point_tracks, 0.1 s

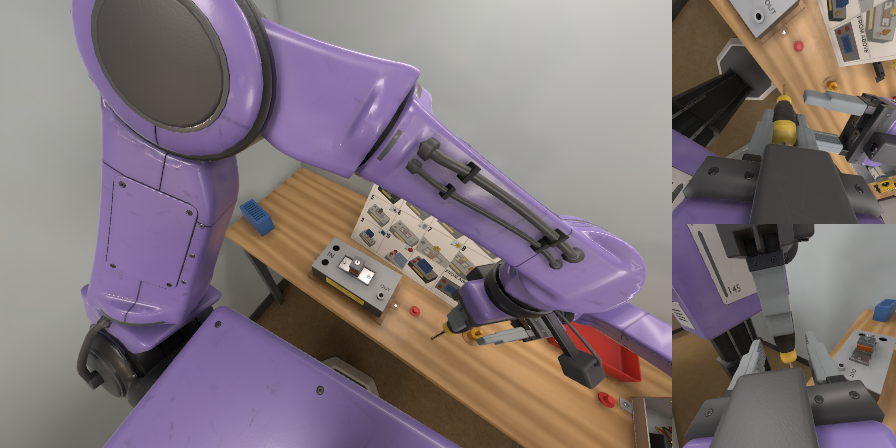R 255 174 407, -98 17 -6, -17 -79 59, 56. L 222 162 382, 0 61 79, 99 -13 10, 29. Base. Camera 688, 0 -60 -80
0: (536.9, 306.2, 0.414)
1: (487.2, 341.7, 0.385)
2: (464.6, 298.3, 0.429)
10: (507.9, 292.6, 0.287)
11: (478.1, 315.4, 0.385)
12: (451.7, 320.4, 0.380)
base: (0.000, 0.000, 0.000)

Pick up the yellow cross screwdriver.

0: (551.6, 302.7, 0.417)
1: (503.6, 337.7, 0.388)
2: (479.4, 295.0, 0.432)
10: (508.1, 292.4, 0.287)
11: (470.5, 316.8, 0.383)
12: (459.6, 318.8, 0.381)
